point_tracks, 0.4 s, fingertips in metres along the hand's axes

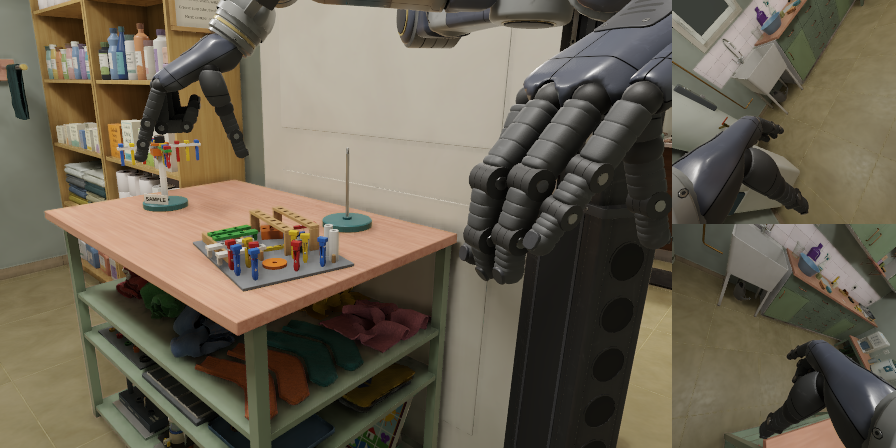R -176 -90 599, 0 96 29, -96 8 -26, 72, tips 15 -12 123, 15 105 124, 7 43 74, -10 40 67, -21 39 60. L 135 8 280, 0 96 29, 96 -8 26, 96, tips 15 12 123, 21 -106 124, 4 -106 125, -13 -107 122, -28 -104 102. Base. Camera 1215, 0 -96 -28
0: (182.0, 45.1, 0.565)
1: (228.9, 148.1, 0.611)
2: (150.9, 150.9, 0.587)
3 thumb: (0.015, -0.012, 0.123)
4 index: (0.015, 0.105, 0.124)
5 middle: (0.007, 0.043, 0.074)
6 ring: (-0.010, 0.040, 0.067)
7 little: (-0.021, 0.039, 0.060)
10: (604.7, 8.6, 0.245)
11: (652.1, 228.5, 0.295)
12: (481.2, 245.6, 0.265)
13 thumb: (0.015, 0.012, 0.123)
14 index: (0.021, -0.106, 0.124)
15 middle: (0.004, -0.106, 0.125)
16 ring: (-0.013, -0.107, 0.122)
17 little: (-0.028, -0.104, 0.102)
base: (0.000, 0.000, 0.000)

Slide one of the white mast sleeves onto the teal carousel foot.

0: (184.8, 47.7, 0.571)
1: (223.8, 149.9, 0.614)
2: (161.3, 151.9, 0.596)
3 thumb: (0.015, 0.000, 0.125)
4 index: (0.015, 0.088, 0.126)
6 ring: (-0.010, 0.040, 0.066)
7 little: (-0.021, 0.039, 0.059)
10: (604.5, 8.4, 0.245)
11: (651.9, 228.3, 0.295)
12: (481.1, 245.2, 0.265)
